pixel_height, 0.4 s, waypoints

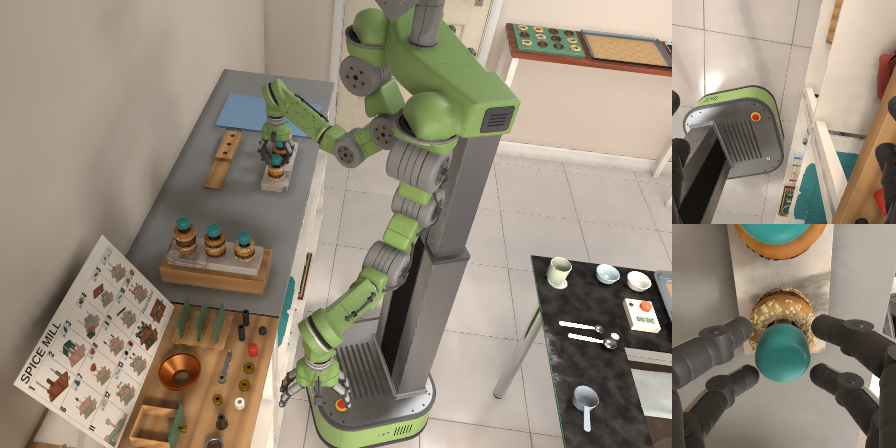R -121 1201 1545, 0 100 0, 99 0 -10, 36, tips 18 -27 146, 18 25 146, -18 26 146, -18 -26 147. L 35 1190 659, 0 100 0, -100 0 -2, 126, tips 18 74 147, 18 -74 147, -18 -74 147, -18 74 147. Base. Camera 1311, 5 70 72, 100 -7 0

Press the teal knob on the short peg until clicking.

R275154129500500500506t500498500i500504500m500504500r500497500 L314395121 B500500500
